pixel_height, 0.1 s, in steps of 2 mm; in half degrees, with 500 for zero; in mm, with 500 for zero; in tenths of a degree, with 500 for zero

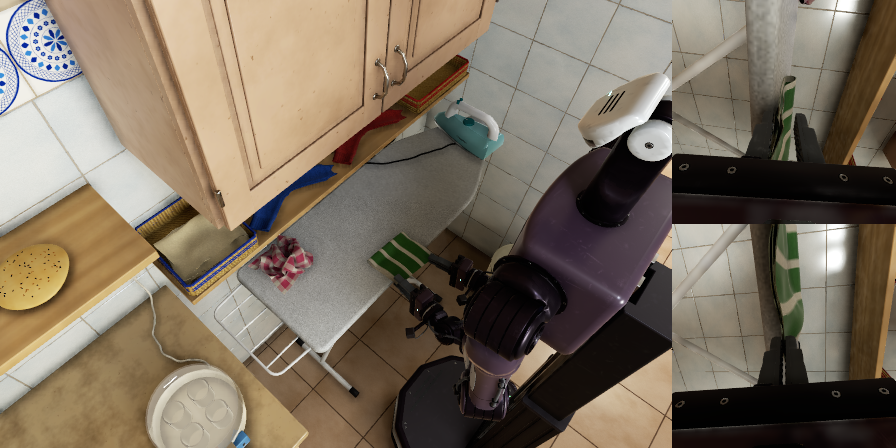R 281 1256 765, -80 11 60, -8 -99 7, 3. L 168 1247 682, -60 10 79, -7 -100 7, 22. Base. Camera 2140, -1 81 58, 100 2 0

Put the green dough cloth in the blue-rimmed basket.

R432258442500500500497 L398281444500501500478 B500500500
